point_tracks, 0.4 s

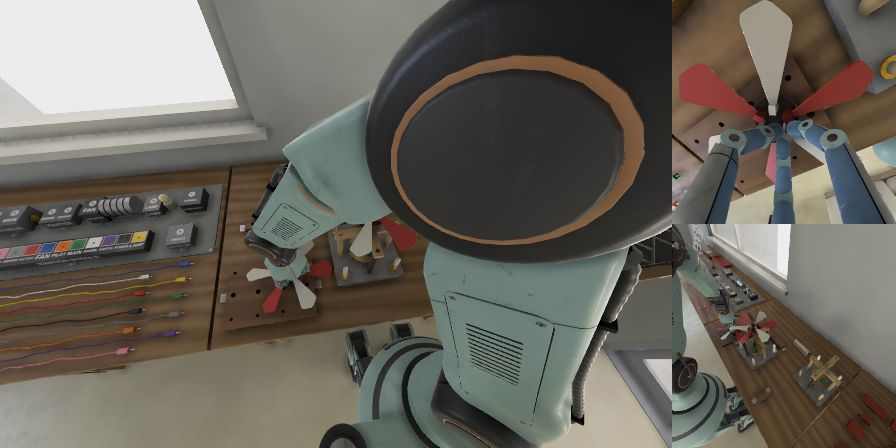R -122 134 611, -5 47 88, 56 74 -37, 8, tips 0 -10 145, 11 5 147, -12 6 147. Base. Camera 671, 0 -51 -86
0: (283.7, 257.5, 0.505)
1: (287.9, 268.1, 0.616)
2: (292.9, 276.5, 0.606)
3: (0.000, -0.010, 0.145)
4: (0.011, 0.005, 0.147)
5: (-0.012, 0.006, 0.147)
base: (0.000, 0.000, 0.000)

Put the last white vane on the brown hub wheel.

0: (281.5, 255.2, 0.492)
1: (287.5, 267.7, 0.602)
2: (293.3, 277.1, 0.589)
3: (0.000, -0.014, 0.146)
4: (0.013, 0.007, 0.147)
5: (-0.012, 0.007, 0.147)
